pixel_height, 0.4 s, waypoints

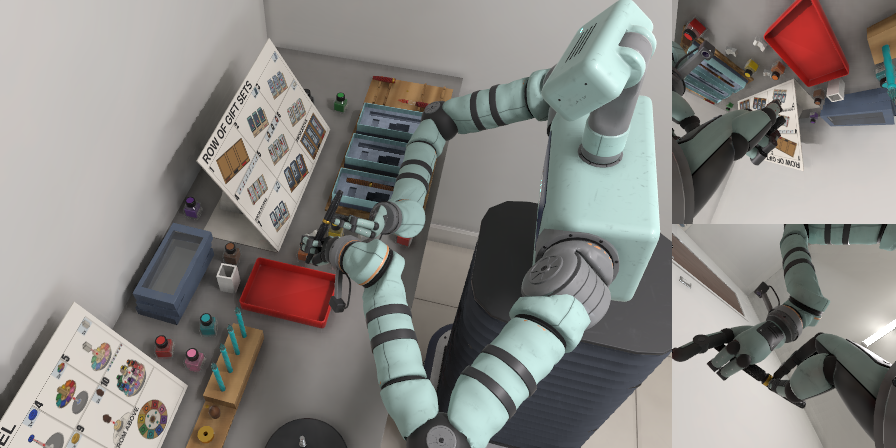R -3 860 668, -92 -39 -7, 30 -56 -77, 0, tips 13 31 104, 14 45 105, 6 36 58. L -90 890 643, -96 1 27, -20 -68 -70, 0, tips 45 -84 65, 19 -39 47, 4 -38 45. Base. Camera 1142, 0 79 61, 100 0 0

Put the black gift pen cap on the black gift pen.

R335219282500500500513t500490500i499513500m500501504 L288241252500500500500t501500500i500498499m500498499 B500500500
